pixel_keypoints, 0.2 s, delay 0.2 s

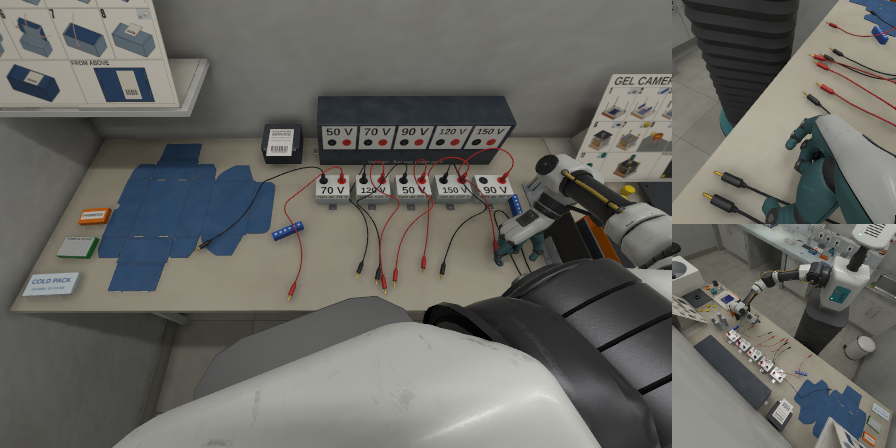R 456 94 711, 20 81 56, -98 19 7, 42, tips 15 8 118, 15 86 119, 7 43 74, -10 40 66, -21 39 60. Base. Head -20 60. Camera 714, 0 -49 -87

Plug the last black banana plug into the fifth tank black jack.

R698518488695574492668579481t500500500i500500500m500500499r500500500l500500500 B500500500
